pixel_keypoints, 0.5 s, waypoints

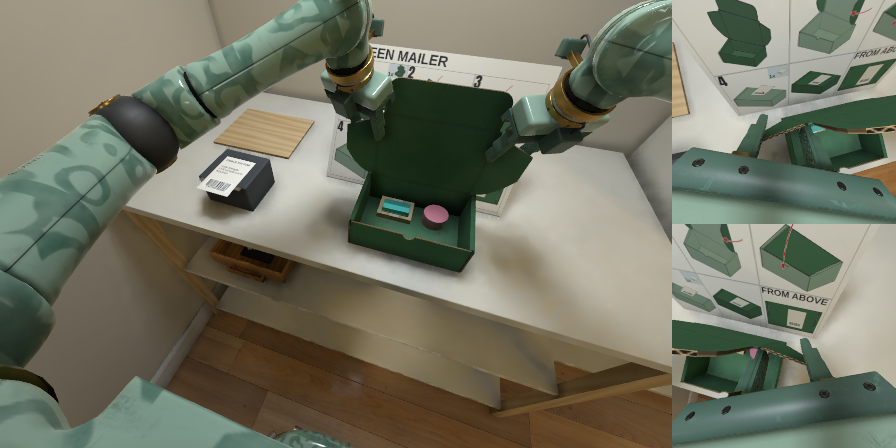R 298 -123 476, -5 25 97, 99 -8 7, 45. L 61 -185 526, 28 34 90, 73 53 -43, 45. Base. Camera 475, 0 -63 -77

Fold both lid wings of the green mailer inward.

R711328492649393507686401477 L528287468547364501517354474 B500500500
